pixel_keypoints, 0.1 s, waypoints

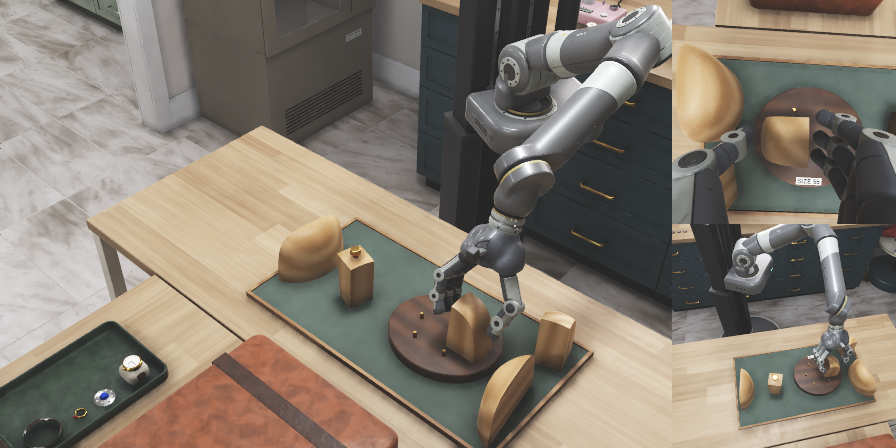R 249 164 1511, -27 90 34, -72 -42 55, 79, tips 0 -52 176, 30 50 179, 0 50 178, -30 51 178. Base. Camera 1198, -3 -78 -62

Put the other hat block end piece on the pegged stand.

R659529493662638492615597495t500495500i500504500m500503500r500503500 B500500500
